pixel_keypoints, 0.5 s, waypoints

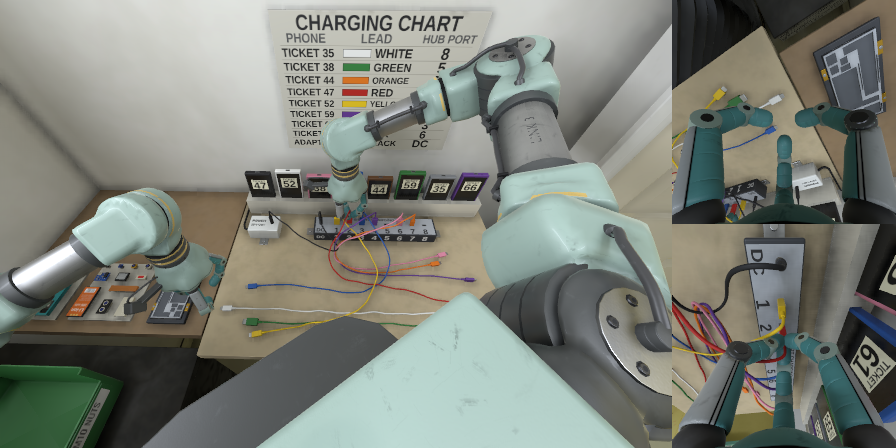R 36 -29 701, 10 58 81, 52 -72 45, 0, tips 0 -7 147, 7 4 148, -8 4 147. L -272 145 548, 0 64 77, -100 1 0, 29, tips 0 22 132, 19 -11 133, -20 -11 133. Base. Head -33 50. Camera 599, 0 -64 -77

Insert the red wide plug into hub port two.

R510443518510494513515483517t500513492i481489487m518490488 L344557500360601500380601500t500499500i501500500m500500500 B500500500 E500500
